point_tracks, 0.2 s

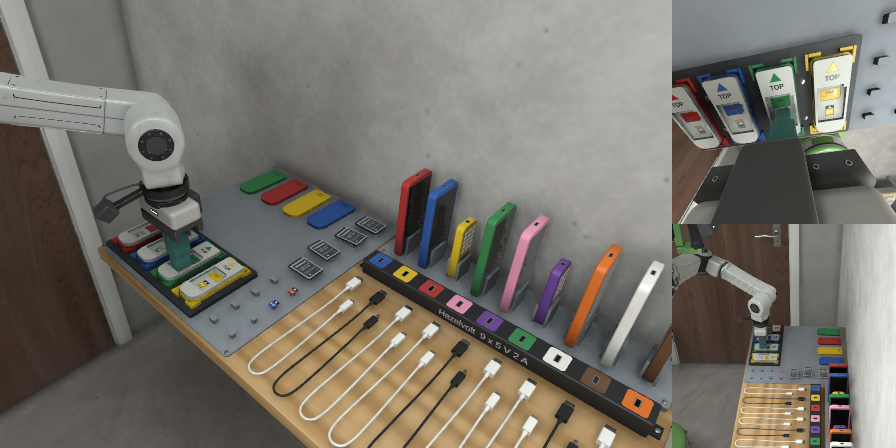R -255 59 801, -2 82 58, 75 40 -53, 0. Base. Camera 544, 2 -82 -58
0: (166.7, 197.2, 0.732)
1: (176.2, 256.4, 0.807)
2: (183.2, 261.7, 0.796)
base: (0.000, 0.000, 0.000)

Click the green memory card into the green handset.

0: (168.9, 189.1, 0.720)
1: (175.0, 247.4, 0.800)
2: (188.9, 257.7, 0.779)
